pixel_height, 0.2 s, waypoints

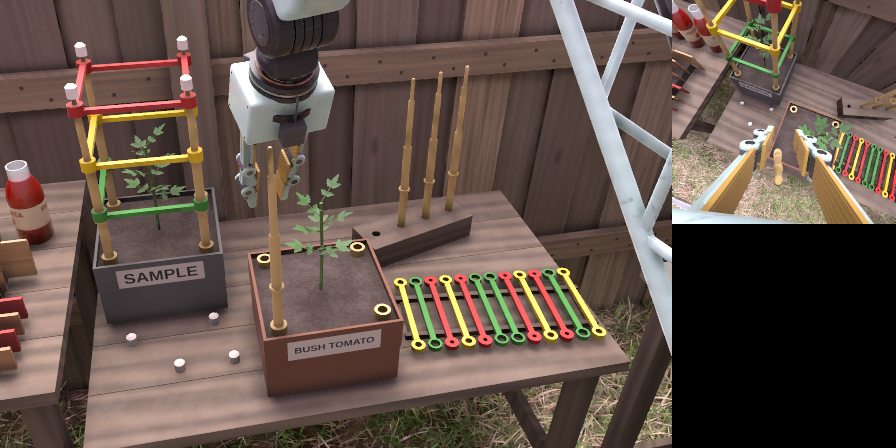R -102 582 912, -16 93 34, 90 0 43, 40. Base. Camera 1000, 1 58 81, 100 -1 0

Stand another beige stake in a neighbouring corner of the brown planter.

R276165427503506501500 B500500500
